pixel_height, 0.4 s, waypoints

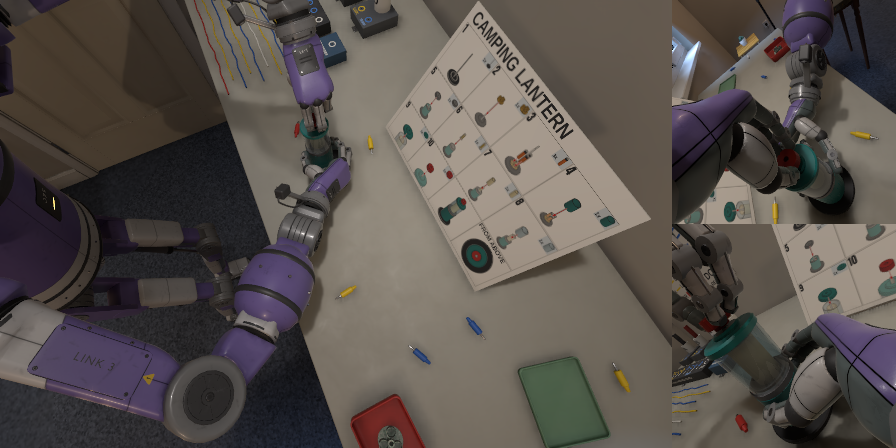R -85 627 384, -35 38 86, 92 1 38, 49, tips 15 15 124, 24 79 125, 7 79 125, -10 43 56. L -86 520 391, 0 100 0, -33 0 94, 18, tips 15 -30 124, 24 -63 125, 6 -63 125, -10 -43 56. Base. Camera 681, -7 94 32, 100 8 0

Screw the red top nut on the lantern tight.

R319150051500500500485t501529493i498487498m499486497r500500500 L311117161500516500504t500502500i500498500m500498500r500501501 B500500500
